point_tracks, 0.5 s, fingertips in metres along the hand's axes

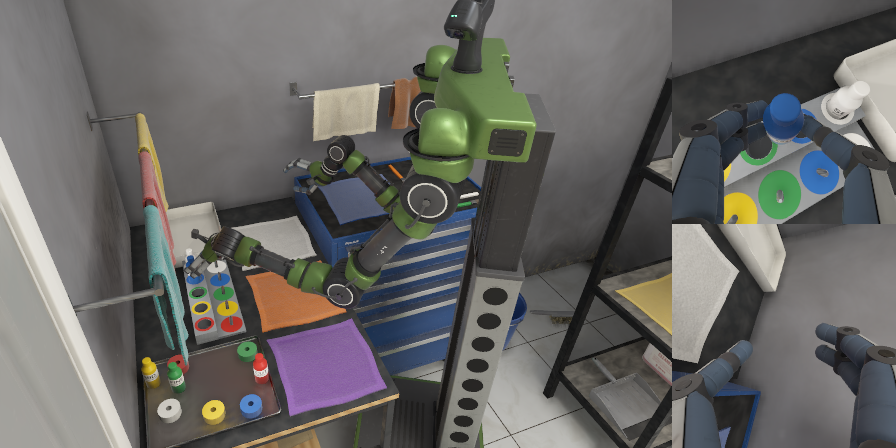R -151 -160 1739, -86 10 50, -34 -84 -42, 60, tips 0 -39 146, 12 38 147, -12 38 147. L -437 130 1520, -70 52 49, 16 -56 81, 29, tips 0 23 145, 12 -23 147, -12 -23 146. Base. Camera 1104, 0 -82 -58
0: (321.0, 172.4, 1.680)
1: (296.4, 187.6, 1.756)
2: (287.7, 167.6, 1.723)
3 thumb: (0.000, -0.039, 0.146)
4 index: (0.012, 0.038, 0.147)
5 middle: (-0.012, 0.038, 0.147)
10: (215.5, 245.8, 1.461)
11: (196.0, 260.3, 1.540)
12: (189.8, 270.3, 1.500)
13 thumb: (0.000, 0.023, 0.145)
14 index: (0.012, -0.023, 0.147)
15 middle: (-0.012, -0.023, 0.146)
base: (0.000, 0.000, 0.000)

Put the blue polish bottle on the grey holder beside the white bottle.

0: (321.0, 172.4, 1.679)
1: (296.3, 187.6, 1.756)
2: (287.8, 167.6, 1.722)
10: (214.8, 243.5, 1.496)
11: (195.2, 258.8, 1.570)
12: (190.9, 265.7, 1.543)
13 thumb: (0.000, 0.012, 0.141)
14 index: (0.012, -0.012, 0.144)
15 middle: (-0.012, -0.013, 0.143)
